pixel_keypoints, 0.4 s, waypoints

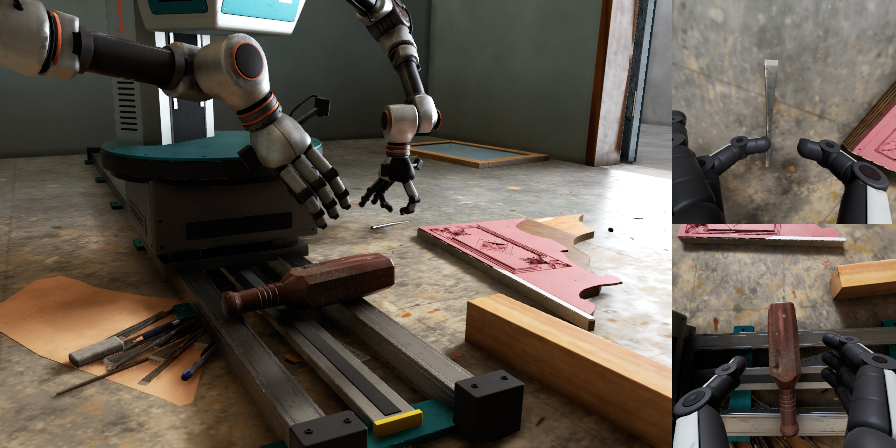R -32 -34 932, 46 76 46, 47 23 -85, 87, tips 0 -53 145, 23 51 147, 0 51 147, -23 51 147. L 154 -28 1566, 0 97 25, 67 19 -72, 27, tips 0 23 129, 23 -102 129, 0 -21 130, -23 -102 129. Base. Camera 407, 1 -97 -25

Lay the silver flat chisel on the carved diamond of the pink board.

R438368500462456502495476498t500500500i500501500m500501500r500501500 L554430510561502508545496512t500500500i500500500m500500500r500500500 B500500500
